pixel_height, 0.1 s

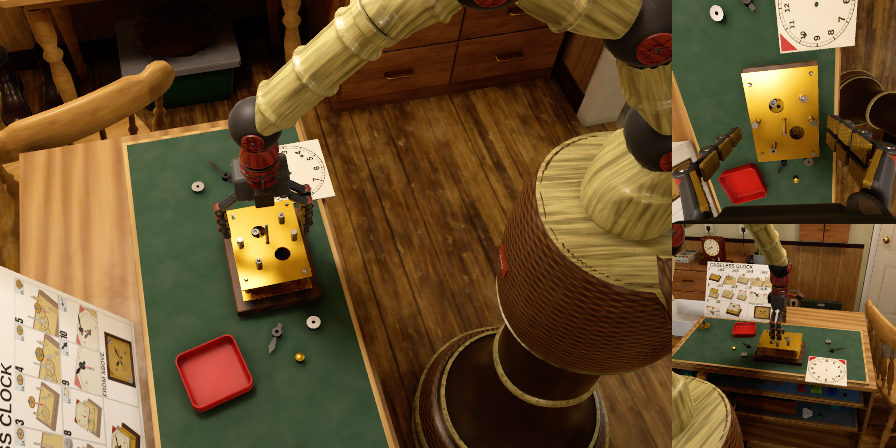R -99 1088 738, 0 100 -1, 98 0 19, 127. Base. Camera 1220, 2 82 57, 100 -3 0

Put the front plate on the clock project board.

R265229128500500500500 B500500500
